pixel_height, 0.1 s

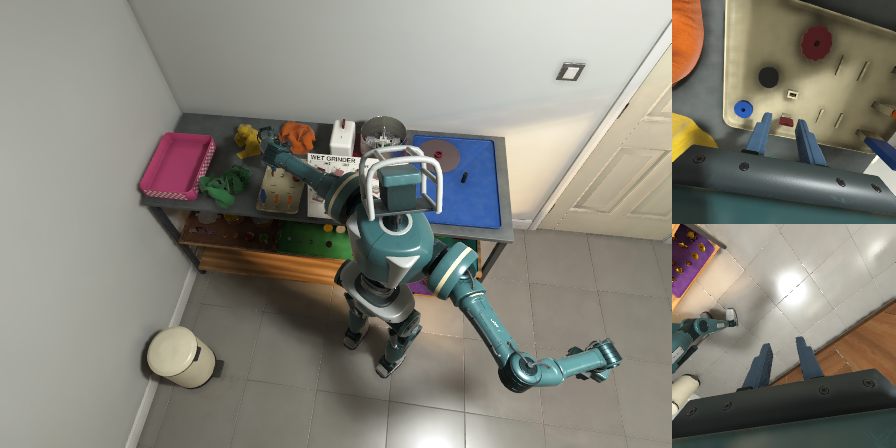R 717 1429 295, 0 100 0, 80 0 -59, 33. L -353 1506 1260, 0 100 -1, -13 -1 -99, 34. Base. Camera 1578, -4 85 52, 100 4 0

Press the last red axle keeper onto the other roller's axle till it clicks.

R572370149 L270167059500500500500 B500500500
